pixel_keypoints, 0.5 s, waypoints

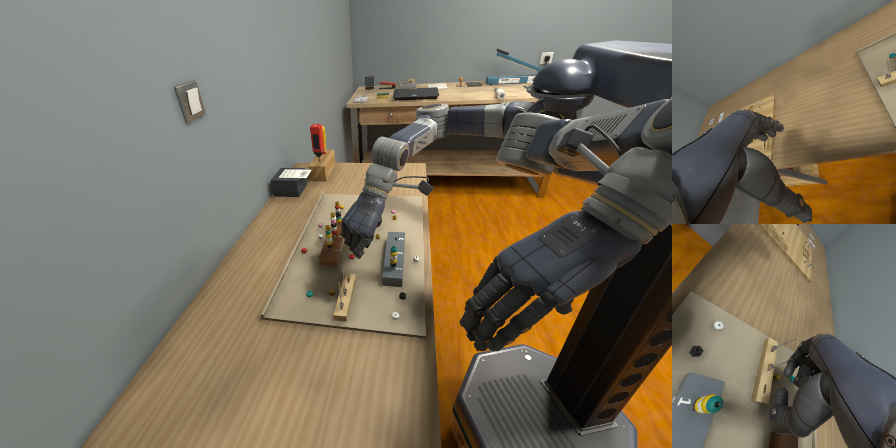R 64 66 777, -10 77 63, -46 52 -72, 7, tips 18 31 106, 18 64 107, 6 43 74, -10 40 65, -21 39 59. L 214 106 381, 8 83 55, 98 -15 8, 96, tips 15 12 123, 21 -106 124, 4 -106 125, -13 -107 122, -28 -104 102. Base. Camera 1402, -8 -83 -55

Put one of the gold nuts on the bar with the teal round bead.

R488509512496563503490577495t500499500i500501500m500500501r500500500l500500500 L706509499724621499633647499 B500500500
